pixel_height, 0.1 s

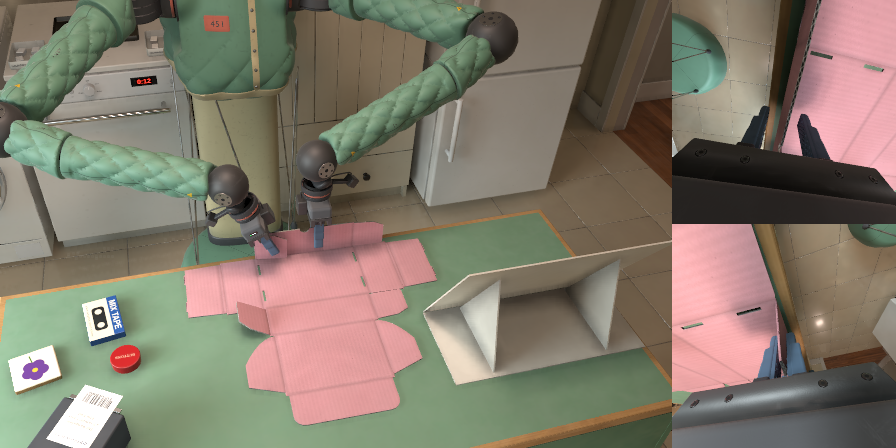R -116 1054 1127, 41 91 8, -20 0 98, 9. L -17 1038 1154, 0 100 -2, 20 -2 -98, 41. Base. Camera 1092, 2 66 75, 100 -3 0

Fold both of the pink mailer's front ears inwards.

R271246037501500500491 L324234052499499506500 B500500501
